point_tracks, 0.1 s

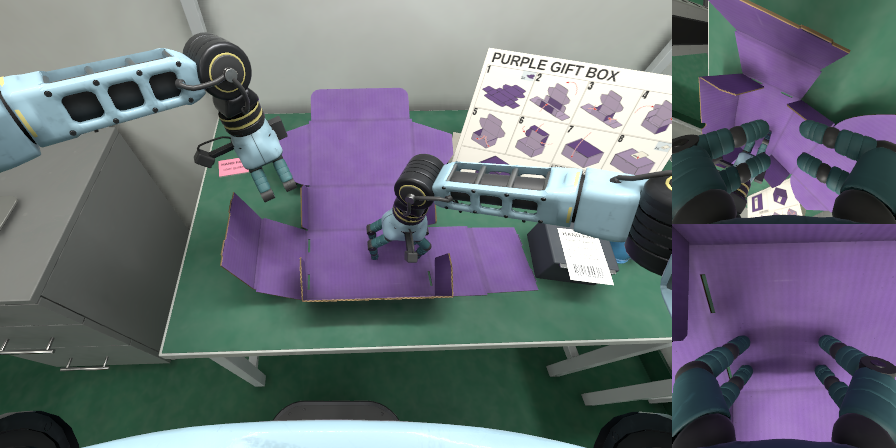R 126 52 709, -4 54 84, -100 -1 -4, 70, tips 19 -42 129, 19 43 129, -19 43 129, -19 -44 129. L -101 -63 579, 22 61 76, -39 -66 64, 25, tips 19 21 108, 19 -21 109, -19 -21 108, -19 21 109. Base. Head 0 57. Camera 641, 0 -54 -84
0: (405.7, 216.0, 0.609)
1: (414.0, 247.3, 0.711)
2: (372.8, 246.9, 0.708)
3: (0.019, -0.042, 0.129)
4: (0.019, 0.043, 0.129)
5: (-0.019, 0.043, 0.129)
6: (-0.019, -0.044, 0.129)
10: (249.6, 131.3, 0.487)
11: (274.6, 179.9, 0.593)
12: (281.6, 195.1, 0.564)
13: (0.019, 0.021, 0.108)
14: (0.019, -0.021, 0.109)
15: (-0.019, -0.021, 0.108)
16: (-0.019, 0.021, 0.109)
base: (0.000, 0.000, 0.000)
head: (0.002, 0.996)

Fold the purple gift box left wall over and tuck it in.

0: (406.1, 218.5, 0.615)
1: (411.8, 249.4, 0.718)
2: (372.9, 248.6, 0.713)
3: (0.019, -0.039, 0.130)
5: (-0.019, 0.044, 0.129)
6: (-0.019, -0.040, 0.129)
10: (261.3, 130.2, 0.504)
11: (284.1, 176.1, 0.612)
12: (282.1, 193.8, 0.584)
13: (0.019, 0.020, 0.108)
14: (0.019, -0.021, 0.110)
16: (-0.019, 0.020, 0.108)
